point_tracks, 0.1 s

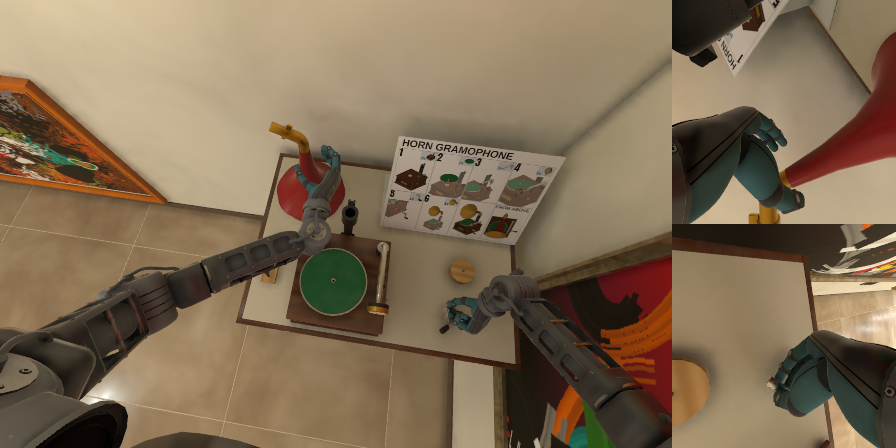R 319 230 865, -52 -4 85, 28 93 21, 10, tips 15 37 123, 24 62 125, 6 62 125, -10 43 56. L -63 -162 827, -52 -75 41, -85 49 -17, 66, tips 15 -6 124, 21 -87 126, 4 -88 125, -13 -87 121. Base. Head 24 69. Camera 939, 0 -36 -93
0: (492.2, 319.5, 0.763)
1: (449.7, 301.8, 0.862)
2: (451.9, 311.4, 0.869)
3: (0.015, 0.037, 0.123)
4: (0.024, 0.062, 0.125)
5: (0.006, 0.062, 0.125)
6: (-0.010, 0.043, 0.056)
10: (334.7, 194.0, 0.778)
11: (296.7, 169.0, 0.820)
12: (325.1, 153.9, 0.835)
13: (0.015, -0.006, 0.124)
14: (0.021, -0.087, 0.126)
15: (0.004, -0.088, 0.125)
16: (-0.013, -0.087, 0.121)
base: (0.000, 0.000, 0.000)
head: (0.421, 1.198)

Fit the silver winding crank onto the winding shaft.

0: (492.1, 321.7, 0.768)
1: (450.4, 300.1, 0.864)
2: (449.9, 306.9, 0.868)
3: (0.017, 0.053, 0.117)
4: (0.022, 0.054, 0.122)
5: (0.005, 0.052, 0.121)
10: (334.7, 194.0, 0.779)
11: (296.7, 169.1, 0.820)
12: (325.2, 153.9, 0.835)
16: (-0.013, -0.088, 0.121)
